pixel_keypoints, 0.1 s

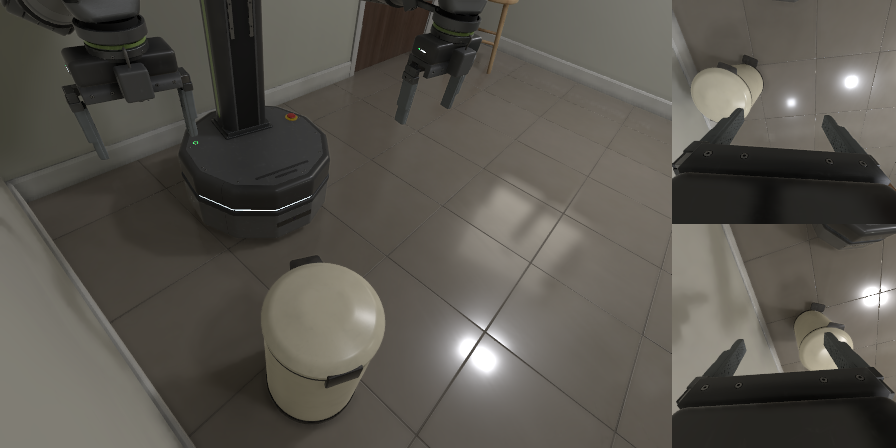R -265 -123 487, -12 66 74, 80 -38 47, 110. L 160 -207 614, -12 66 74, 80 -38 47, 110. Camera 992, 12 -66 -74

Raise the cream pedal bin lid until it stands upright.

R290264537268406532360369528 L608238528607328523559353525
